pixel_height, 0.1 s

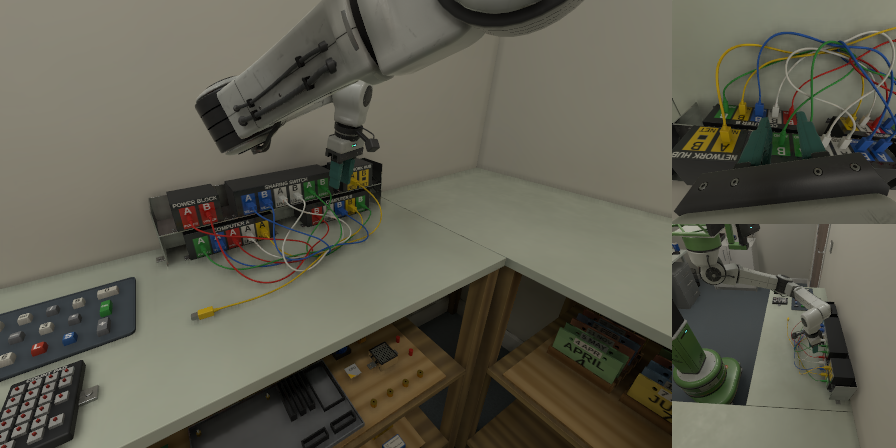R 4 262 784, -16 98 14, -64 0 -77, 36. Base. Camera 419, -1 45 89, 100 3 0

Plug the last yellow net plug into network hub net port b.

R328186157500481500516 B500500500
